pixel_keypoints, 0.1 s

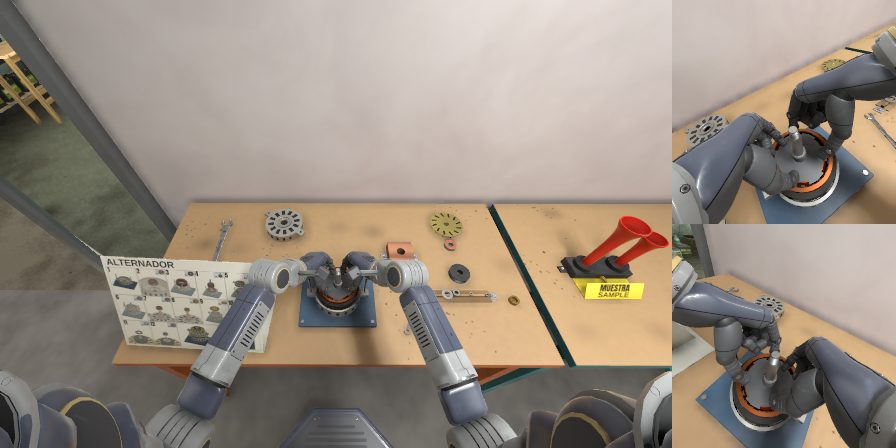R 27 157 758, -40 65 65, -23 -75 62, 24, tips 15 18 125, 15 72 125, 6 43 74, -10 40 66, -21 39 59. L -18 157 760, 39 65 65, -23 75 -62, 27, tips 15 -17 124, 15 -74 126, 6 -43 74, -10 -40 66, -22 -39 60. Base. Head 0 50. Camera 812, 0 -64 -77

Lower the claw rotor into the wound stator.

R527542503510589505506573498t500504499i500498499m500501501r500500500l500500500 L475544501491590503495573496t500498500i500503499m500500501r500499500l500500500
